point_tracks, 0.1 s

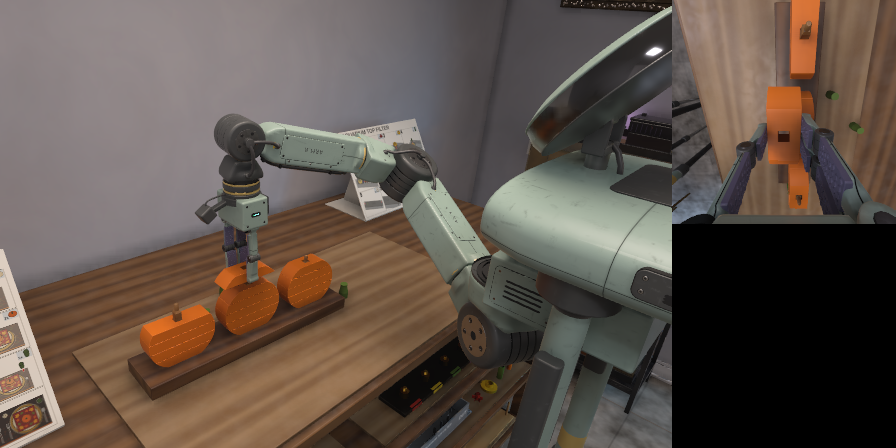R -170 80 916, -4 91 41, -68 -32 66, 37. Base. Camera 654, 6 -91 -41
0: (241.3, 206.4, 0.868)
1: (252.3, 272.3, 0.897)
2: (235.3, 260.5, 0.935)
base: (0.000, 0.000, 0.000)

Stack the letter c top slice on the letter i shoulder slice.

0: (201.6, 213.1, 0.834)
1: (212.3, 280.2, 0.867)
2: (198.8, 269.4, 0.899)
